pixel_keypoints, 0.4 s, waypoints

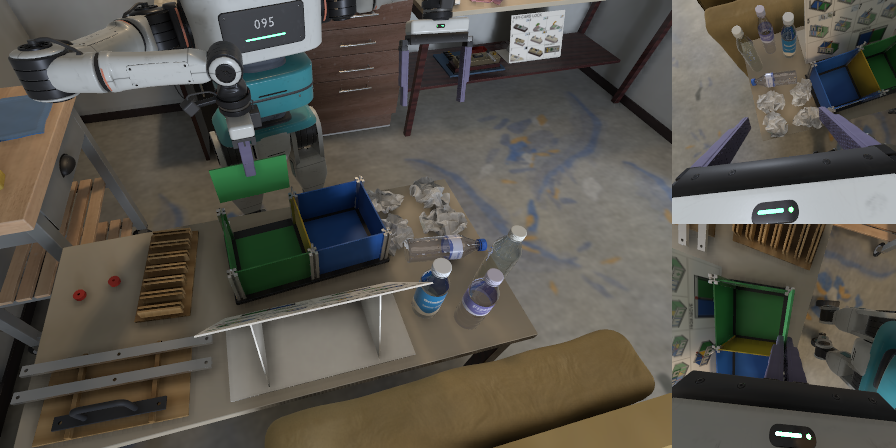R -204 -129 872, -1 62 78, -32 -75 58, 3. L 230 -299 882, 5 90 44, -99 10 -8, 128. Base. Camera 1616, 1 -62 -79

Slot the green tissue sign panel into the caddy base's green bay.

R405360511414425512413418507 L598228500 B500500500
